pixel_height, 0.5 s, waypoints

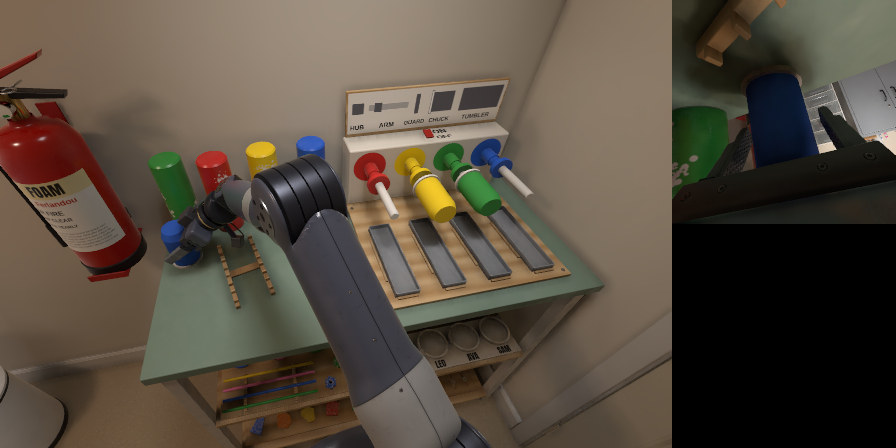R -382 581 532, -76 64 -3, 4 1 -100, 86. Base. Head -12 44. Camera 637, 0 70 72, 100 0 0

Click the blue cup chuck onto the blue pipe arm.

R176242056500500500442 B500500500
